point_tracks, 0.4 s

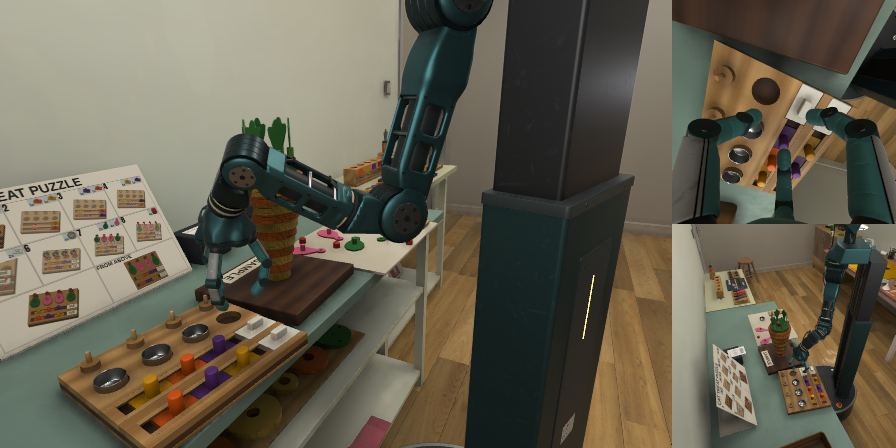R -179 117 722, 3 95 30, 76 18 -63, 60, tips 0 -38 153, 33 19 152, -33 19 152. Base. Camera 1185, -3 -95 -30
0: (224.3, 224.8, 0.686)
1: (218.3, 284.5, 0.747)
2: (246.2, 297.3, 0.697)
3: (0.000, -0.038, 0.153)
4: (0.033, 0.019, 0.152)
5: (-0.033, 0.019, 0.152)
base: (0.000, 0.000, 0.000)

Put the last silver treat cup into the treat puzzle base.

0: (284.2, 214.5, 0.733)
1: (280.1, 269.3, 0.803)
2: (298.6, 284.7, 0.737)
3: (0.000, -0.039, 0.153)
4: (0.034, 0.020, 0.152)
5: (-0.034, 0.020, 0.152)
